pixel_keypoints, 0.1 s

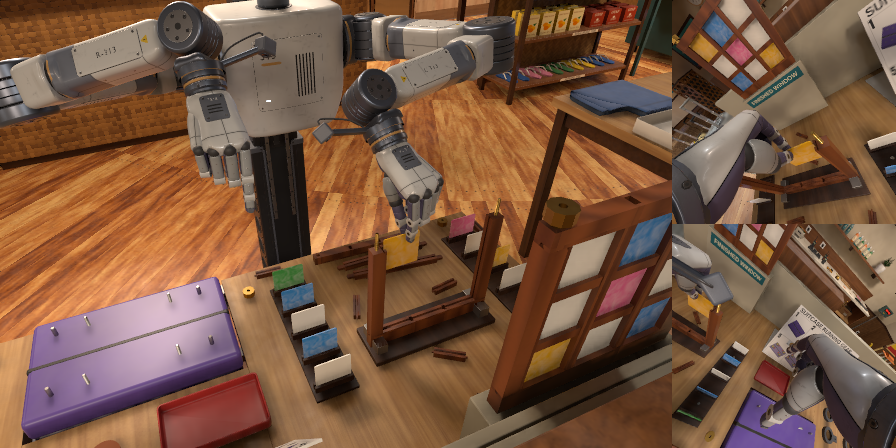R -145 -58 703, 3 80 60, 39 55 -74, 72, tips 15 -12 123, 15 105 124, 6 43 74, -10 40 66, -22 39 60. L 115 13 750, 10 86 49, -53 -37 76, 0, tips 15 -43 124, 17 -54 126, 6 -45 63, -10 -42 56, -22 -41 51. Base. Camera 719, -3 -80 -60

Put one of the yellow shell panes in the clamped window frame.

R390329500397421498411463502t500500500i500500500m500500500r500500501l500500500 L565458550t503488496i502513495m500500500r500500500l501501500 B500500500
